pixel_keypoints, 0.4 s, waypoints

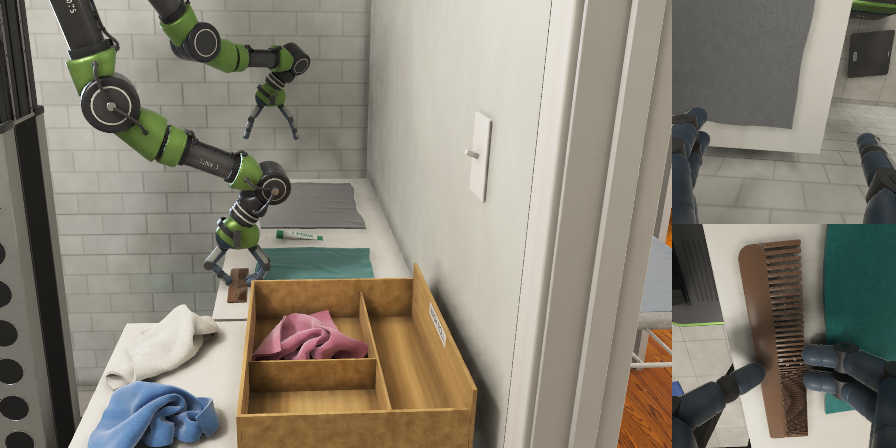R -205 129 1469, -1 95 32, 99 -2 10, 29, tips 0 -23 129, 12 23 131, -12 22 131. L -197 -273 2093, -1 95 32, -100 1 -7, 126, tips 0 75 145, 12 -74 147, -12 -74 147. Base. Camera 602, 1 -95 -32

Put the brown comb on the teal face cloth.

R401504498395583498411582497t500504499i500497500m500497500 L434306500411365500459365500 B500500500
